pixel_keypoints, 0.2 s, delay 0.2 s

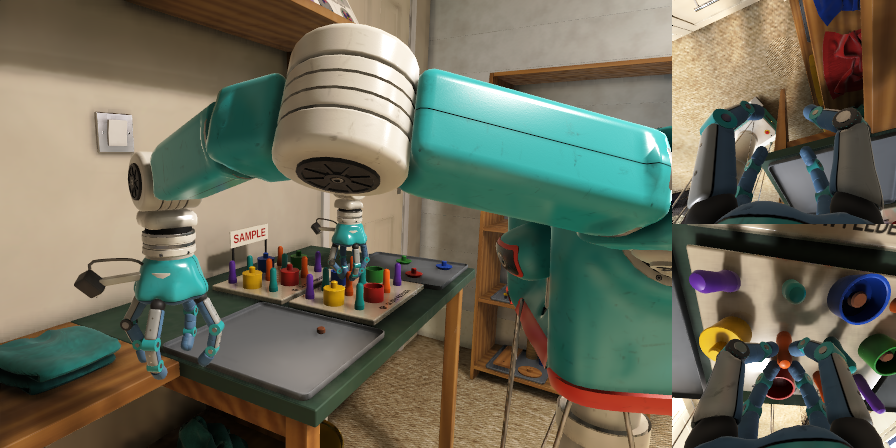R 32 120 1071, 0 98 17, 93 -6 36, 19, tips 0 -17 121, 16 0 122, 0 16 122, -16 0 123. L -200 161 552, -2 99 16, -100 -3 8, 60, tips 0 37 123, 37 0 123, 0 -37 123, -37 0 123. Base. Camera 363, 1 -99 -16

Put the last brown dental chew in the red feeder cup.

R509472461500551461518548463t500500499i494500496m500496496r505500496 L334552500306690500372695500t500501500i501500500m500500500r500500500
